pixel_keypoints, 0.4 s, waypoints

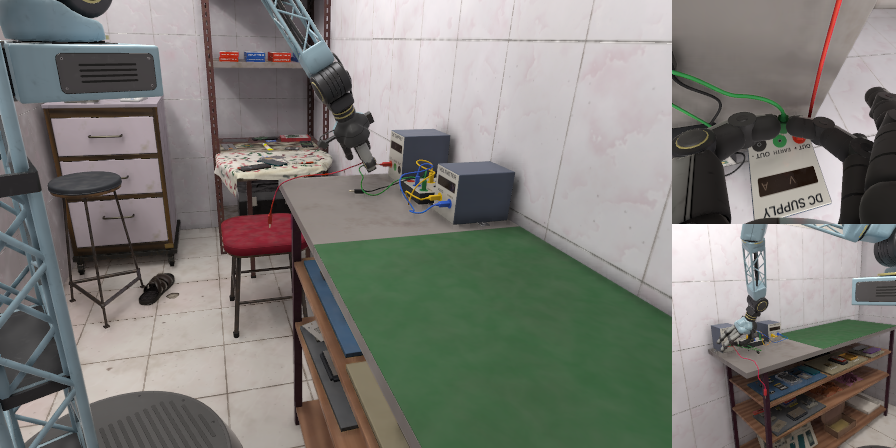R 94 -173 1353, 38 67 64, -28 -58 77, 5, tips 0 -16 156, 30 95 176, 0 12 160, -30 94 177. Camera 1242, 2 -93 -37

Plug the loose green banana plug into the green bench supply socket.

R520366513536416512534412507t500511495i500499500m500481489r500499500
